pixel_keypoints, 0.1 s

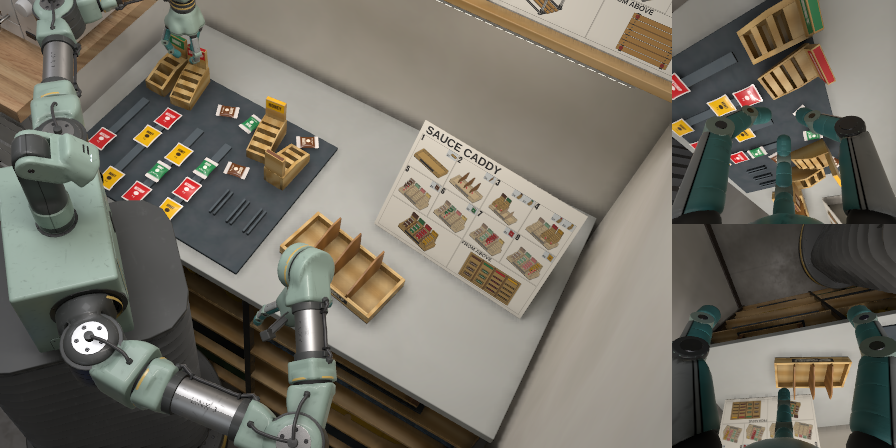R -71 204 1458, -9 54 84, -31 -81 49, 142, tips 0 -82 147, 71 41 147, -71 41 147. L -372 -431 1898, -9 55 83, 42 -74 53, 32, tips 0 24 147, 21 -12 147, -21 -12 146. Base. Camera 1575, 9 -54 -84

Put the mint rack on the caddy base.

R466614500 L339163529350208529337228528i500500500m500500500 B500500500
